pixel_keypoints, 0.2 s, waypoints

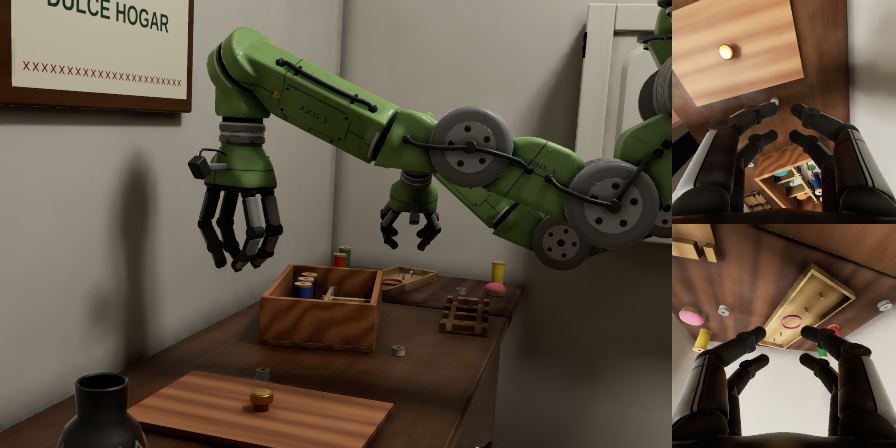R 146 28 1565, -4 73 68, -100 -6 1, 38, tips 19 -27 147, 18 27 147, -18 27 147, -18 -27 147. L -129 45 1020, -5 99 14, -82 -12 57, 13, tips 18 14 146, 18 -15 146, -18 -15 146, -18 14 147. Base. Camera 359, 5 -99 -14

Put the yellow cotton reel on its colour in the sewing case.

R594453522605520519578518523t500500500i500500500m500500500r500500500 L405414500394546499411550501t500499500i500500500m500500500r500500500 B500500500
